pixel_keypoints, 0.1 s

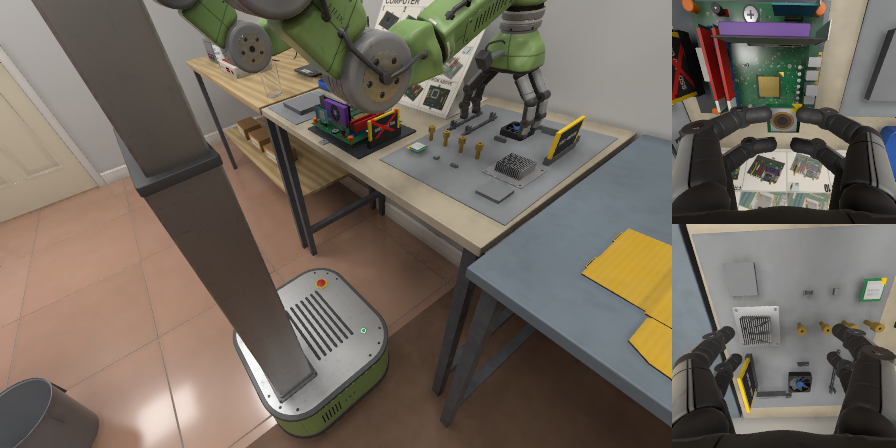R 318 -209 593, 13 73 67, -56 -50 66, 109, tips 19 -63 147, 18 62 147, -18 61 147, -18 -61 147. L 59 -417 853, 13 74 66, -56 -50 67, 23, tips 18 19 131, 18 -20 130, -18 -15 129, -18 15 129. Base. Camera 1193, -13 -74 -66

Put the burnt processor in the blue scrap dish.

R665237518680352521625327512t500502500i500496500m500496500r500504500 L511201546512271536517273548t500497498i500505498m500500500r500501500 B500500500
